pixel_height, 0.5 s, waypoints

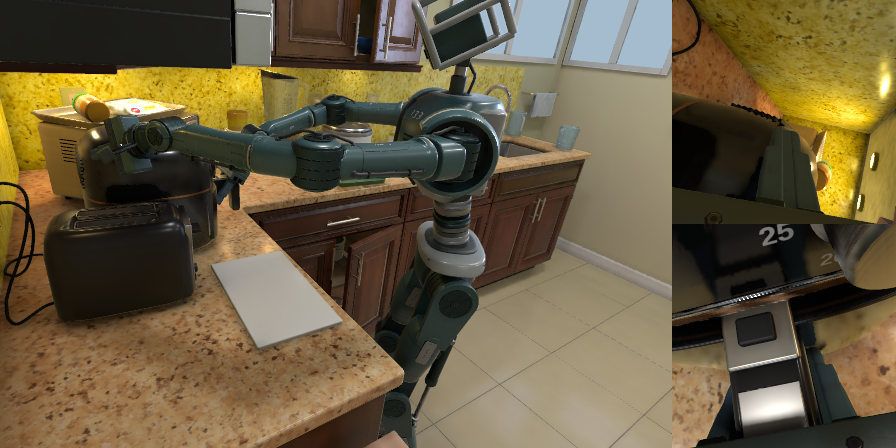R -315 450 1096, -48 82 -32, -55 0 83, 36. L -483 263 833, -87 35 35, -27 -93 25, 0. Base. Camera 549, 3 42 91, 100 -8 0

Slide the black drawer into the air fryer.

R214195104497501506490 L081160268511498501500 B500500500
